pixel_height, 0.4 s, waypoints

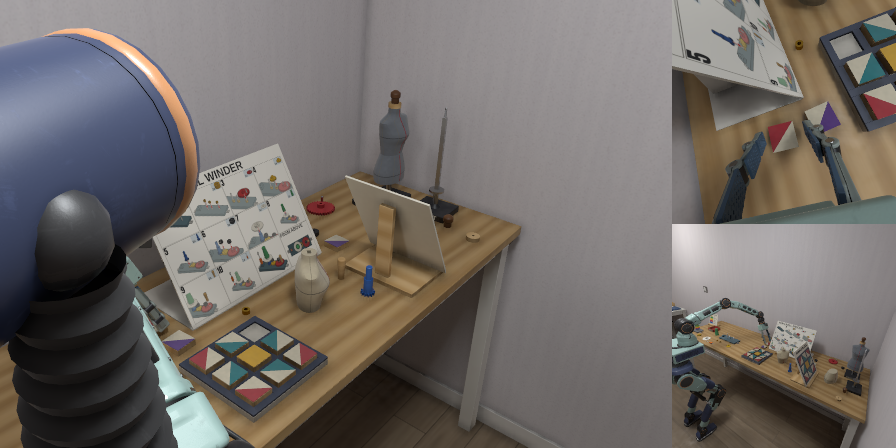R -361 779 1033, 29 91 30, 71 0 -70, 66. Base. Camera 832, 1 48 88, 100 -3 0

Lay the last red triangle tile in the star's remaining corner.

R148319033500500500492 B500500500
